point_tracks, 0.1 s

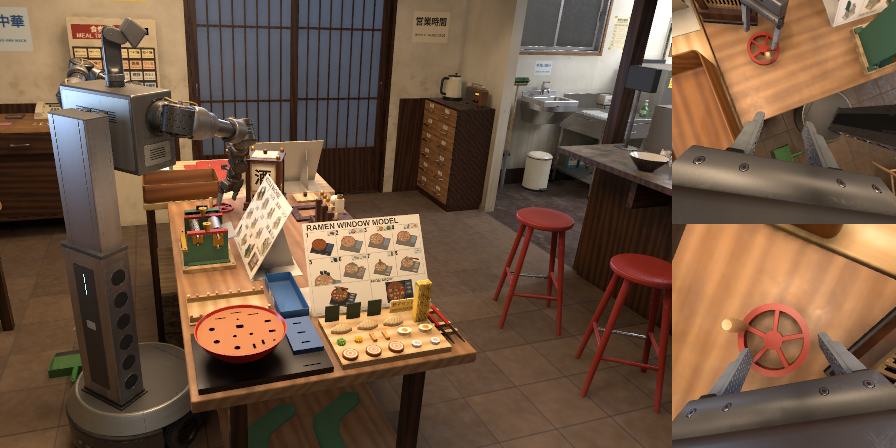R -512 -110 2547, -35 77 54, 55 -29 78, 91. L -773 -316 2416, 36 90 25, -25 36 -90, 53. Base. Camera 941, 4 -92 -38
0: (231.9, 178.6, 2.483)
1: (216.9, 202.6, 2.504)
2: (233.8, 196.4, 2.591)
10: (148.3, 126.3, 2.386)
11: (156.0, 153.8, 2.383)
12: (164.9, 149.8, 2.449)
base: (0.000, 0.000, 0.000)

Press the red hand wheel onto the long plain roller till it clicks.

0: (231.3, 179.6, 2.486)
1: (216.3, 203.5, 2.508)
2: (233.5, 197.3, 2.594)
